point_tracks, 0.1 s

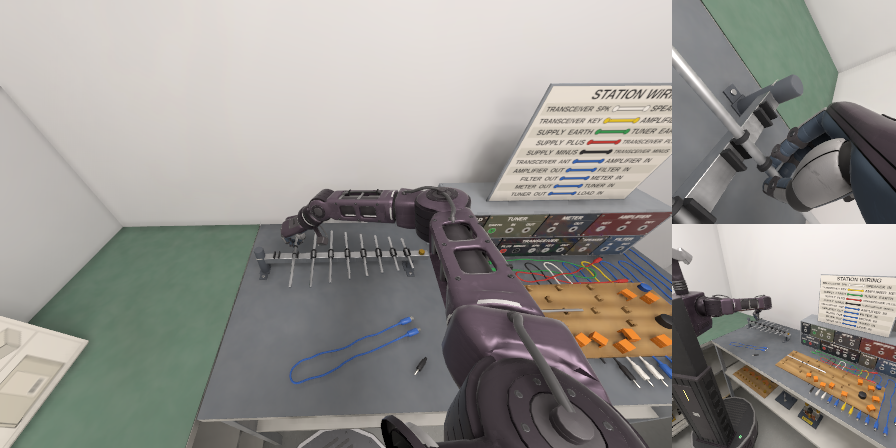R -125 57 692, -1 52 86, -100 2 -2, 4, tips 13 30 104, 20 46 106, 5 47 105, -8 35 48, -18 35 44. Base. Head -28 42. Camera 1455, 0 -74 -67
0: (287.8, 220.9, 0.589)
1: (298.3, 241.2, 0.692)
2: (290.6, 241.4, 0.691)
3: (0.013, 0.030, 0.104)
4: (0.020, 0.046, 0.106)
5: (0.005, 0.047, 0.105)
6: (-0.008, 0.035, 0.048)
7: (-0.018, 0.035, 0.044)
base: (0.000, 0.000, 0.000)
head: (-0.490, 0.734)

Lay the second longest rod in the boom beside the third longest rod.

0: (287.9, 223.3, 0.594)
1: (297.8, 243.1, 0.697)
2: (291.3, 243.2, 0.696)
3: (0.014, 0.038, 0.102)
4: (0.019, 0.041, 0.104)
5: (0.005, 0.043, 0.103)
7: (-0.018, 0.035, 0.043)
head: (-0.487, 0.734)
